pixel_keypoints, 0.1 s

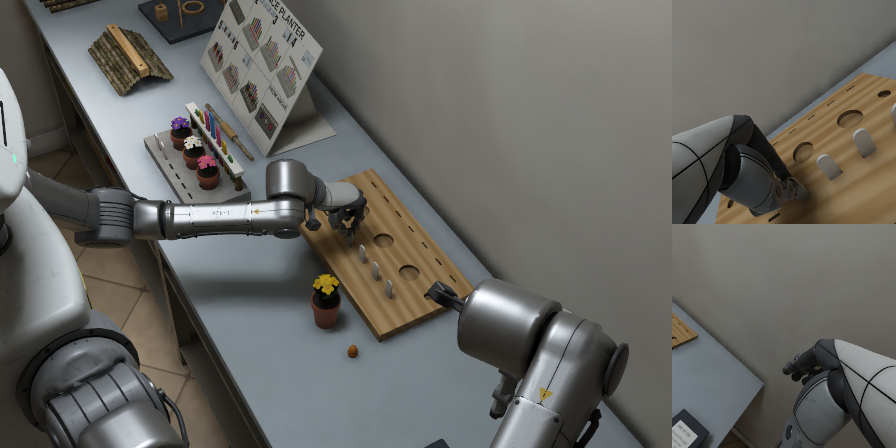R 227 176 953, -2 68 73, 79 -43 43, 104, tips 9 -10 133, 25 112 135, 7 113 135, -11 113 131. L 28 13 1708, 9 62 78, -87 44 -25, 0, tips 18 -45 133, 18 -57 135, 7 -47 76, -11 -43 68. Base. Camera 1327, 2 -68 -73

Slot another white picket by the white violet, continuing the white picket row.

R715632500655766500728685500 L508442493507504493519496494t505461476i509540473m500500497r500500497 B500500500
